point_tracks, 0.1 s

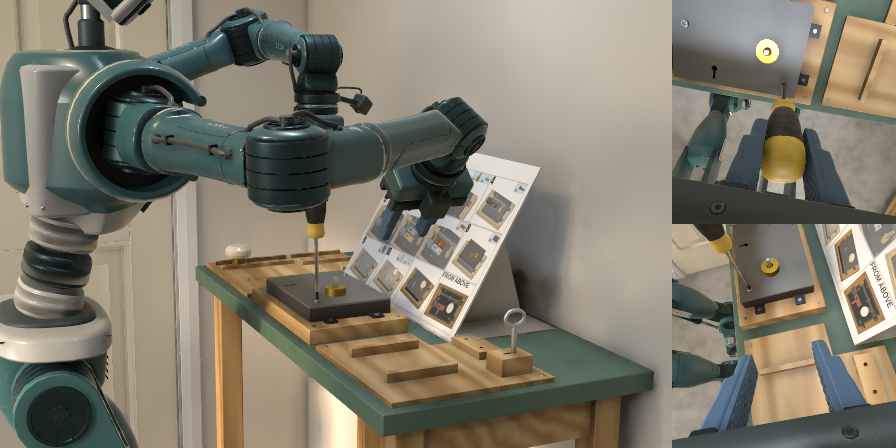R 96 6 1431, -26 60 75, 92 -8 38, 48. L -30 -49 1571, -1 98 19, 36 18 -91, 29. Base. Camera 477, 0 -98 -20
0: (432.0, 172.4, 1.341)
1: (381.7, 229.1, 1.418)
2: (424.7, 225.4, 1.444)
10: (316.1, 113.0, 1.548)
11: (321.2, 193.4, 1.549)
12: (310.3, 188.6, 1.593)
base: (0.000, 0.000, 0.000)

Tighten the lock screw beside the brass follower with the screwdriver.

0: (432.2, 172.3, 1.341)
1: (381.9, 229.1, 1.418)
2: (424.9, 225.4, 1.444)
10: (316.1, 114.9, 1.549)
11: (315.7, 194.0, 1.561)
12: (315.7, 191.7, 1.582)
